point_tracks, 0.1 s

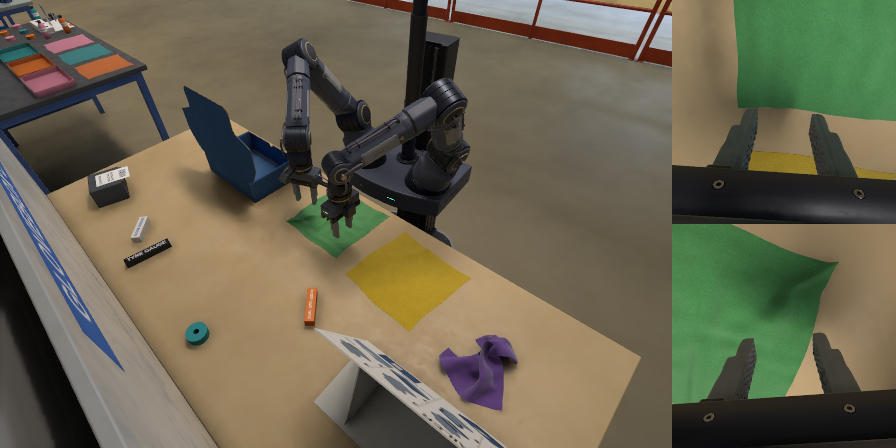R -97 -83 1235, 7 71 70, -92 -23 32, 48. L 19 14 1123, 7 71 70, 70 -54 47, 44. Base. Camera 1675, -6 -71 -70
0: (300.7, 167.7, 1.151)
1: (314.8, 199.8, 1.224)
2: (296.2, 195.4, 1.246)
10: (338.9, 197.1, 1.039)
11: (348.9, 221.8, 1.138)
12: (334.0, 233.5, 1.109)
base: (0.000, 0.000, 0.000)

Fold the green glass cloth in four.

0: (302.2, 166.3, 1.153)
1: (316.8, 197.4, 1.230)
2: (297.0, 195.1, 1.245)
10: (341.5, 194.9, 1.043)
11: (351.1, 219.7, 1.143)
12: (335.7, 231.7, 1.111)
